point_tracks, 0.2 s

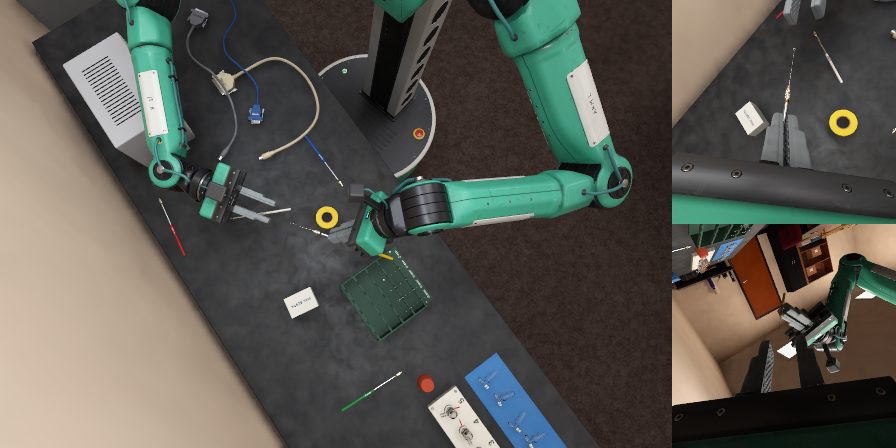R -137 -27 748, 93 37 -6, 36 -93 -3, 24. L 0 22 735, -67 23 71, 30 -78 54, 3. Camera 951, 0 -16 -99
0: (211.7, 188.1, 0.755)
1: (262.4, 220.1, 0.749)
2: (270.3, 199.4, 0.747)
10: (381.6, 220.1, 0.650)
11: (337.0, 229.8, 0.741)
12: (333.4, 239.2, 0.729)

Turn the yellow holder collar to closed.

0: (192.1, 180.0, 0.747)
1: (243.3, 212.0, 0.740)
2: (251.3, 191.1, 0.739)
10: (385.1, 223.8, 0.655)
11: (340.2, 235.3, 0.745)
12: (338.1, 244.2, 0.734)
